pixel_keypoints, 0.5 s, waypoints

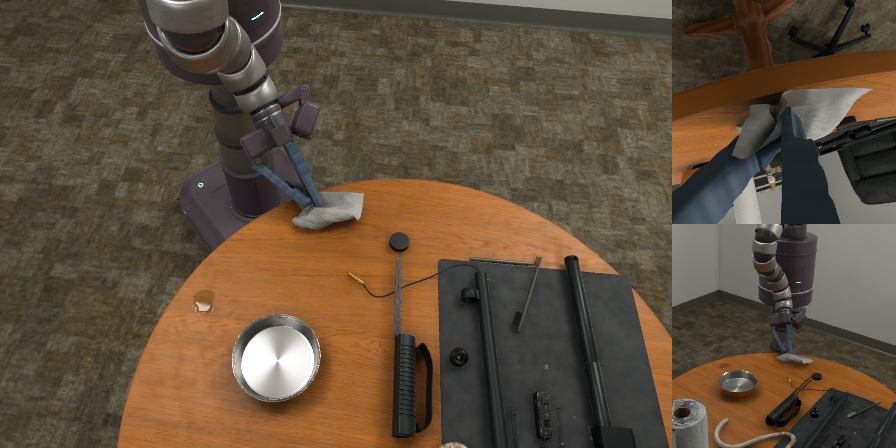R -48 -44 1020, 45 87 23, 86 -49 16, 2. Camera 873, 1 -52 -86

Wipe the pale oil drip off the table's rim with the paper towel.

R439411484459495481466490480
